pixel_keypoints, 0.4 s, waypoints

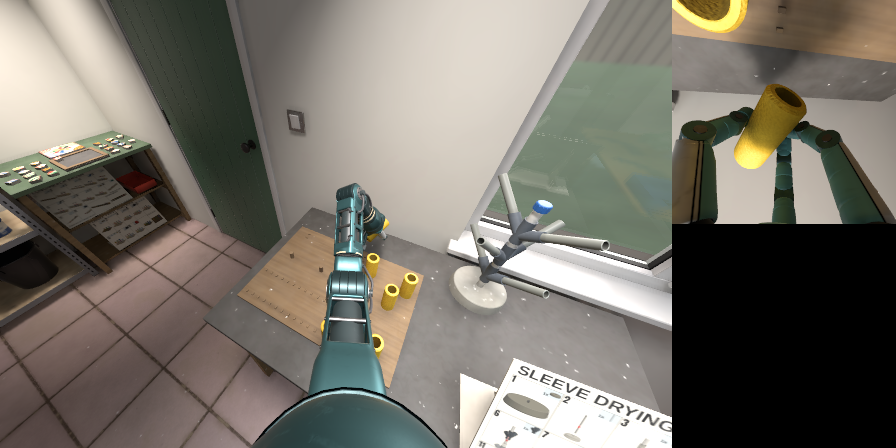R 131 6 838, 18 14 97, -68 -70 23, 27, tips 0 -47 154, 7 4 152, -8 5 153. Base. Head 8 43. Camera 731, 0 -73 -68

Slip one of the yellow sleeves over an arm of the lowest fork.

R548493501554498499550486490t500516497i490494494m510494494 B500500500 E500500
